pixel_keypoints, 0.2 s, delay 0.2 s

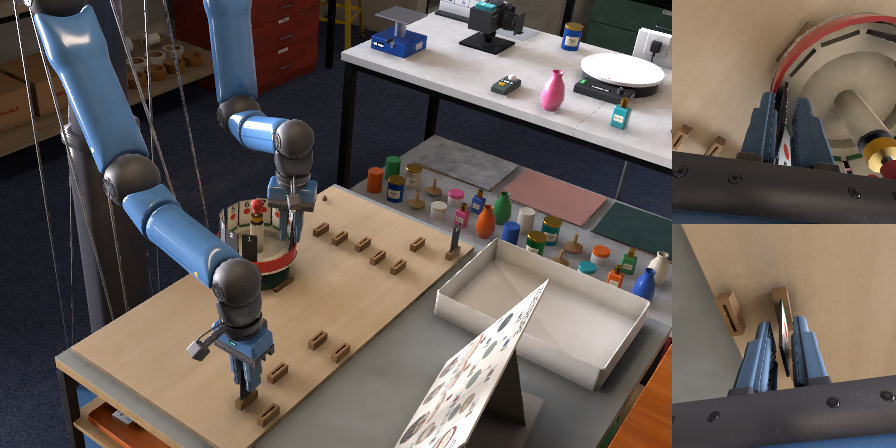R -154 268 1413, 1 79 61, -80 -36 48, 18. L -95 20 1709, -6 84 54, -99 -11 6, 18. Base. Camera 1066, 6 -84 -54

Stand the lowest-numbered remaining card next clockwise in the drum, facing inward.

R406654500415732503407724497 L456439500 B500500500
